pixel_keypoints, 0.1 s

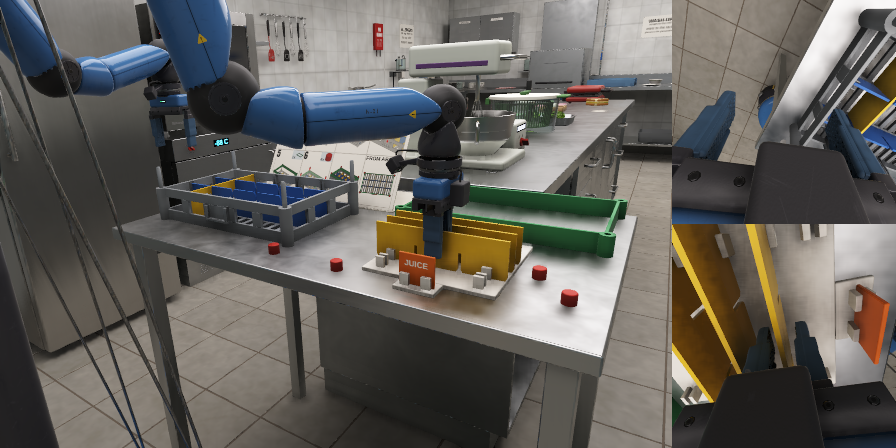R 169 39 771, 4 95 31, -57 27 -77, 24. L -435 -223 1253, 5 95 31, 94 6 -34, 94. Base. Camera 327, -5 -95 -31

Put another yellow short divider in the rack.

R601430501605529501594541501 L333308500 B500500500
